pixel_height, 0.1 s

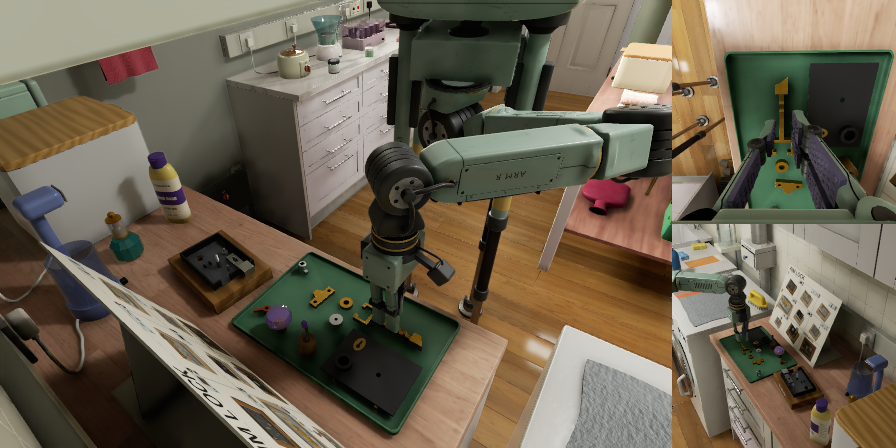R 60 493 405, 0 100 0, -61 0 -79, 20. Base. Camera 549, -3 61 79, 100 6 0

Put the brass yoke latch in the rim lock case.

R397317046500500500500 B500500500
